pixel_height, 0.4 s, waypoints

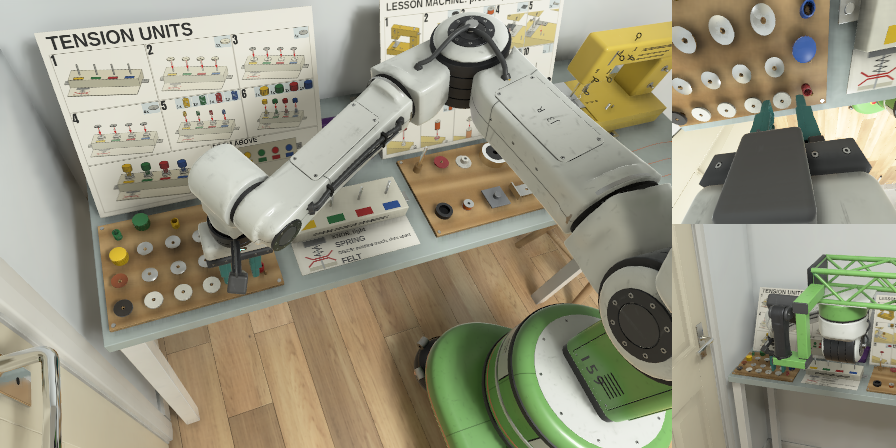R -75 666 336, 0 100 0, 94 0 34, 34. Base. Camera 704, 10 83 54, 99 -12 0

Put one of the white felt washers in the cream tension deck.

R238274018500500500500 B500500500
